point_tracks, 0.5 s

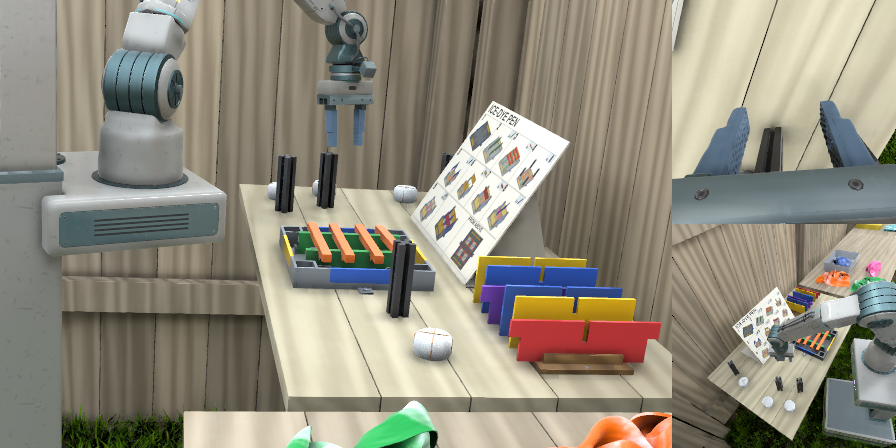R 19 -172 1954, -1 99 16, -82 8 -57, 54. Base. Camera 544, 8 -96 -28
0: (344.8, 80.1, 1.935)
1: (358.7, 138.6, 1.975)
2: (329.4, 139.9, 1.933)
base: (0.000, 0.000, 0.000)

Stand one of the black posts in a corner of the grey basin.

0: (334.0, 80.6, 2.005)
1: (341.9, 135.6, 2.062)
2: (316.3, 137.8, 2.012)
